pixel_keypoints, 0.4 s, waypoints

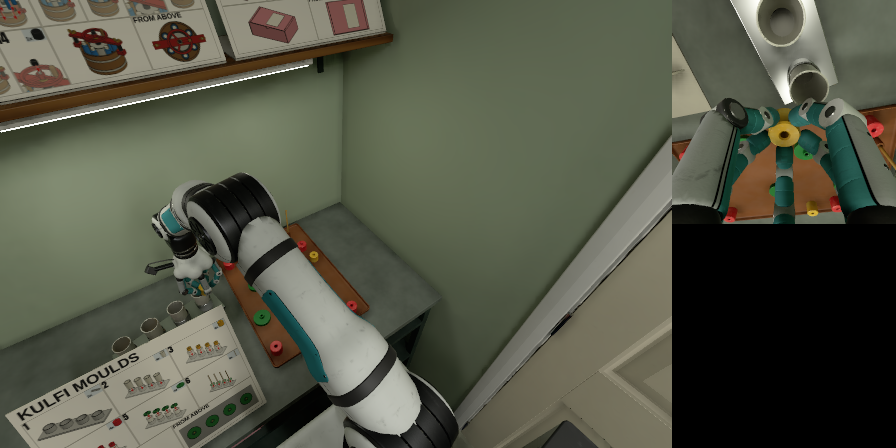R -384 179 935, 1 73 69, 52 -59 62, 27, tips 0 -21 146, 20 -7 146, 13 18 146, -12 18 146, -20 -7 146. Base. Camera 912, 0 -73 -69

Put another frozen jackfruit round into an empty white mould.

R321567474333613480342601472t500503498i496502499m497495498r502496497l504502499 B500500500
